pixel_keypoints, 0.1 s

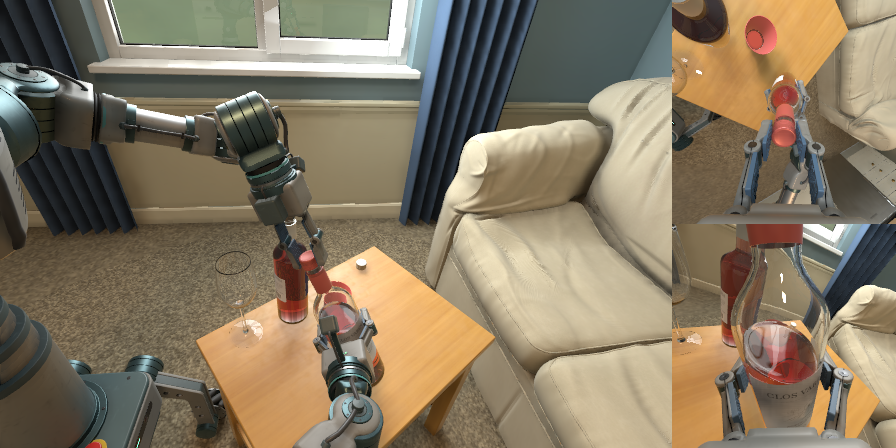R 15 184 637, -3 -36 93, 93 -34 -10, 72. L -44 51 544, 33 82 47, 92 -16 -36, 30. Camera 1174, 4 -80 -59

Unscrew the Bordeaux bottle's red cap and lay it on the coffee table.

R511716497487654497528634499 L437436489475535499463537480
